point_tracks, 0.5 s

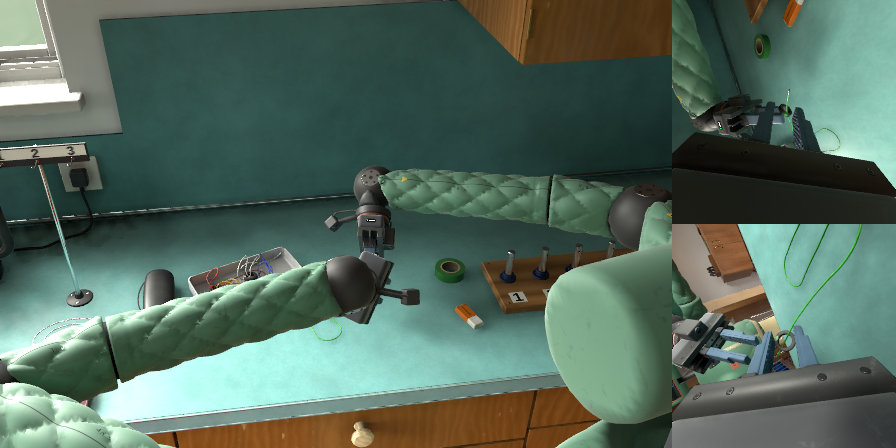R 62 114 1287, -9 90 -42, 9 43 90, 28. L 78 116 1205, 31 12 94, -39 92 1, 26. Camera 889, -2 -83 -56
0: (371.6, 225.7, 1.338)
1: (366.9, 278.5, 1.266)
2: (368.1, 287.3, 1.309)
10: (360.7, 286.2, 1.091)
11: (373.8, 300.6, 1.205)
12: (384.1, 276.7, 1.204)

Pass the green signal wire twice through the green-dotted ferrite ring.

0: (371.6, 225.6, 1.338)
1: (367.2, 281.0, 1.278)
2: (367.7, 284.8, 1.296)
10: (348.7, 282.9, 1.113)
11: (373.7, 302.5, 1.217)
12: (382.9, 278.5, 1.218)
